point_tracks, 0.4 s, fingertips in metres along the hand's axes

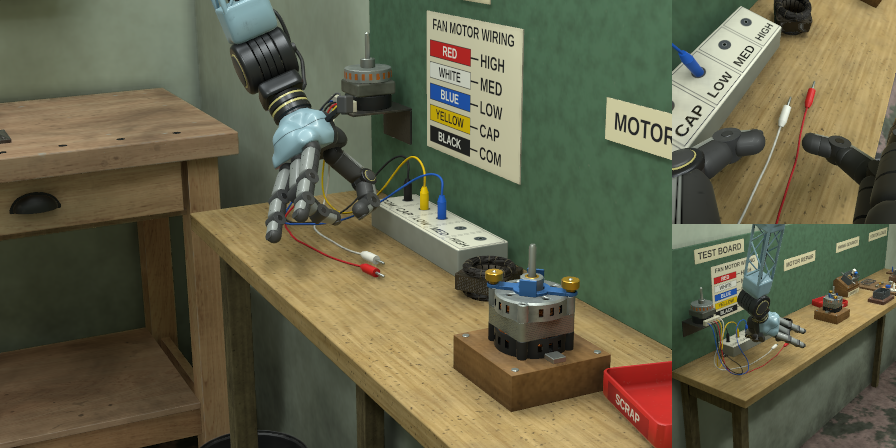R 19 -8 1617, 46 86 -24, -66 15 -74, 38, tips 0 -32 158, 30 122 159, 0 29 160, -30 124 157. Camera 522, -3 -96 -29
0: (310.6, 147.3, 1.645)
1: (361.1, 214.4, 1.638)
2: (335.0, 220.2, 1.595)
3 thumb: (0.000, -0.032, 0.158)
4 index: (0.030, 0.122, 0.159)
5 middle: (0.000, 0.029, 0.160)
6 ring: (-0.030, 0.124, 0.157)

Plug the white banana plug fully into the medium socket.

0: (312.2, 151.2, 1.644)
1: (362.0, 218.2, 1.635)
2: (338.5, 223.5, 1.596)
3 thumb: (0.000, -0.028, 0.158)
4 index: (0.030, 0.125, 0.156)
5 middle: (0.000, 0.025, 0.160)
